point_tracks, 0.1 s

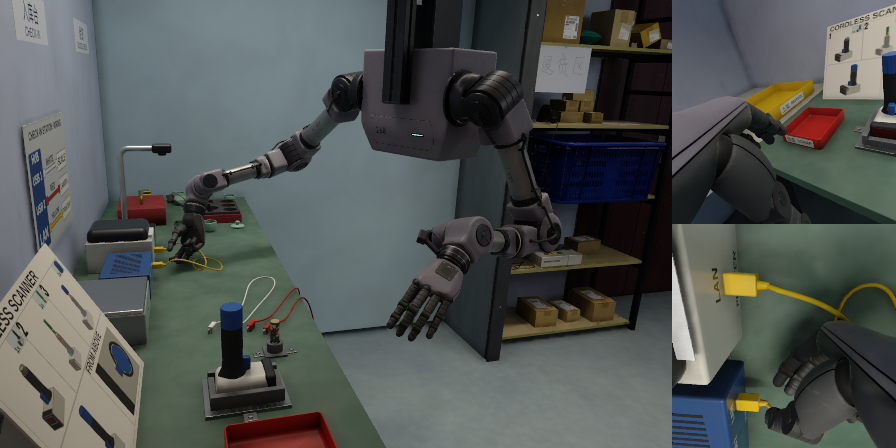R -473 85 1521, -28 55 -79, 13 84 53, 22, tips 15 28 124, 22 65 125, 5 65 125, -11 41 63, -27 38 58. L 125 180 966, -48 87 11, 33 6 94, 96, tips 15 12 123, 26 -105 124, 5 -106 125, -16 -106 122, -40 -102 103. Base. Camera 569, 3 -96 -27
0: (191.9, 229.2, 1.615)
1: (169.4, 246.4, 1.509)
2: (173.7, 258.1, 1.532)
3: (0.015, 0.028, 0.124)
4: (0.022, 0.065, 0.125)
5: (0.005, 0.065, 0.125)
6: (-0.011, 0.041, 0.063)
7: (-0.027, 0.038, 0.058)
10: (435.9, 264.8, 0.952)
11: (409.1, 317.5, 1.020)
12: (396.2, 324.8, 0.911)
13: (0.015, 0.012, 0.123)
14: (0.026, -0.105, 0.124)
15: (0.005, -0.106, 0.125)
16: (-0.016, -0.106, 0.122)
17: (-0.040, -0.102, 0.103)
base: (0.000, 0.000, 0.000)

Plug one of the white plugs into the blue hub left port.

0: (198.8, 221.3, 1.616)
1: (176.9, 238.1, 1.511)
2: (180.9, 249.5, 1.532)
3: (0.015, 0.029, 0.124)
6: (-0.012, 0.041, 0.066)
7: (-0.027, 0.038, 0.059)
10: (435.6, 264.7, 0.952)
11: (408.9, 317.5, 1.020)
12: (396.0, 324.8, 0.911)
